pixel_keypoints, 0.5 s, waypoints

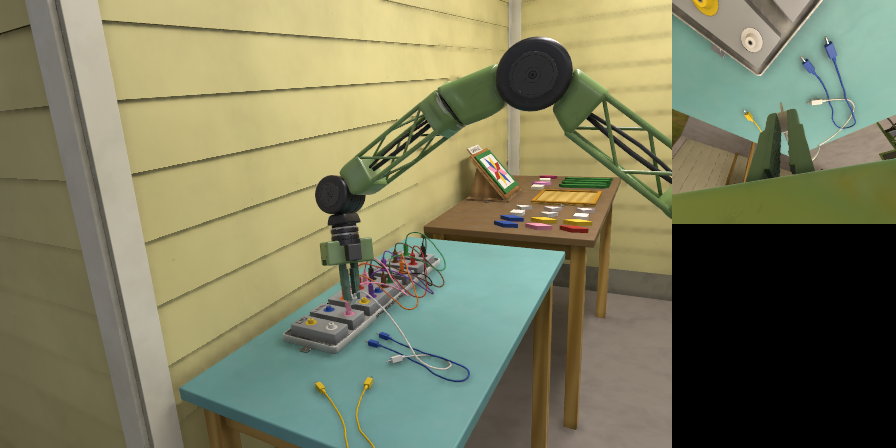R 37 174 1104, 11 99 -4, 92 -8 38, 11. Base. Camera 1400, -8 -96 -26

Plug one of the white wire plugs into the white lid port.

R488539579493609539501607532 B500500500
